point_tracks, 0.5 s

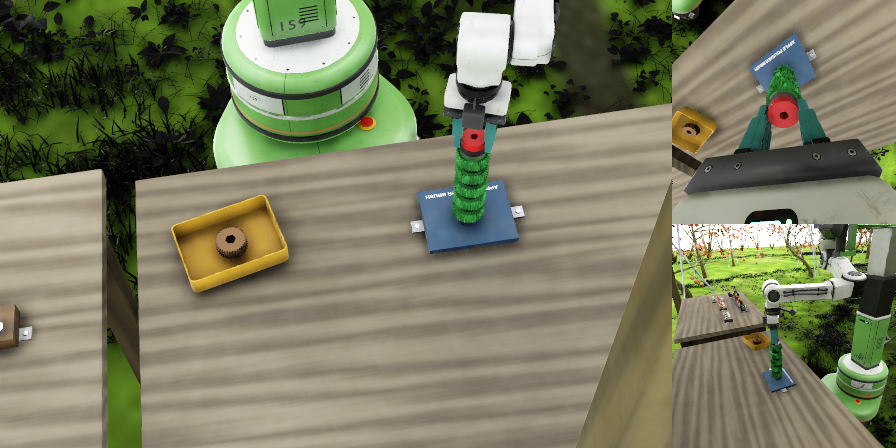R 222 -137 1627, 6 56 83, 97 17 -18, 39. Base. Camera 1522, -6 -56 -83
0: (477.3, 87.9, 1.528)
1: (454.9, 135.1, 1.632)
2: (491.1, 140.8, 1.621)
base: (0.000, 0.000, 0.000)

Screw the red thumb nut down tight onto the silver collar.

0: (477.2, 86.4, 1.529)
1: (469.0, 124.8, 1.642)
2: (477.8, 148.1, 1.614)
